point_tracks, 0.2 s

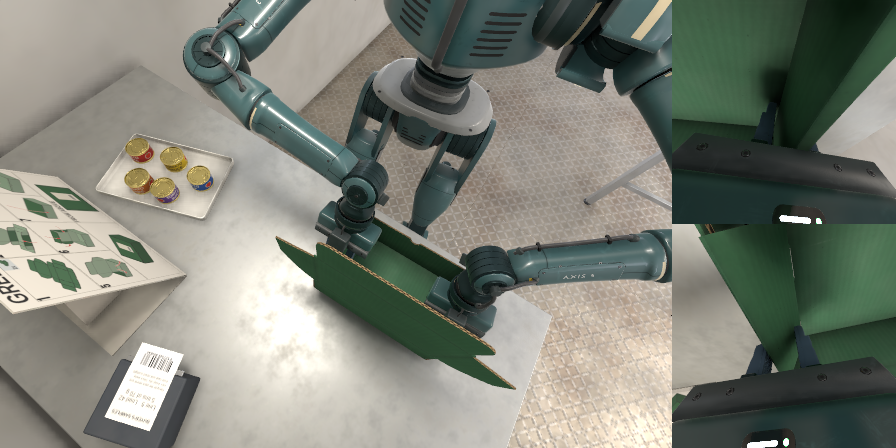R 1 72 649, -22 65 73, 84 50 -19, 29. L 208 216 632, -14 69 71, 84 46 -28, 22. Base. Camera 670, 6 -43 -90
0: (350.2, 219.6, 0.561)
1: (325.7, 251.4, 0.653)
2: (345.8, 263.8, 0.644)
10: (463.6, 298.8, 0.547)
11: (447.7, 335.5, 0.626)
12: (428.2, 323.9, 0.638)
base: (0.000, 0.000, 0.000)

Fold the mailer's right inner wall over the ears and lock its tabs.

0: (345.5, 219.6, 0.569)
1: (325.2, 252.9, 0.660)
2: (338.0, 260.8, 0.654)
10: (462.1, 298.9, 0.553)
11: (446.5, 335.5, 0.632)
12: (427.3, 324.1, 0.644)
